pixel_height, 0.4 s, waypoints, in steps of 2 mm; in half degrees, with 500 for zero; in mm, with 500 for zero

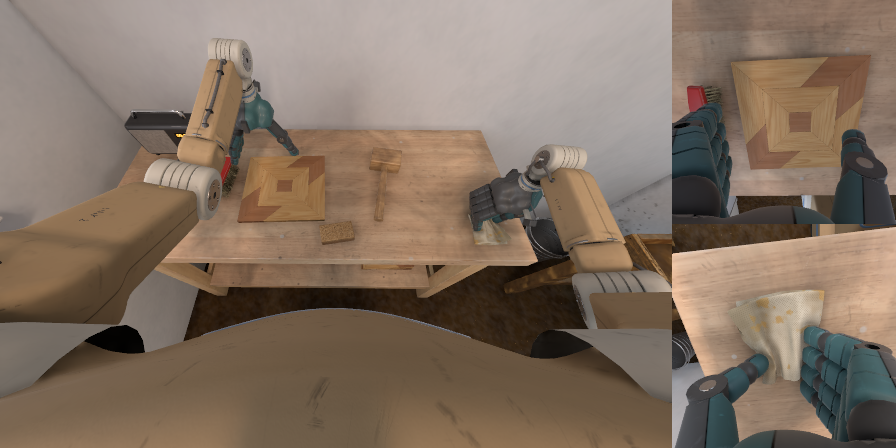R 520 663 387, -2 100 1, -99 -2 13, 46, tips 0 -35 179, 43 36 183, 14 36 183, -14 36 183, -43 36 183. L -237 534 570, 0 100 0, 100 0 -1, 156, tips 0 97 180, 43 -93 183, 14 -93 183, -14 -93 183, -43 -93 183. Camera 1571, 0 88 48, 100 0 0

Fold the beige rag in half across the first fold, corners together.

R488216453500500499522t500484501i500511501m500511501r500511501l500511501 L264148518500500500500
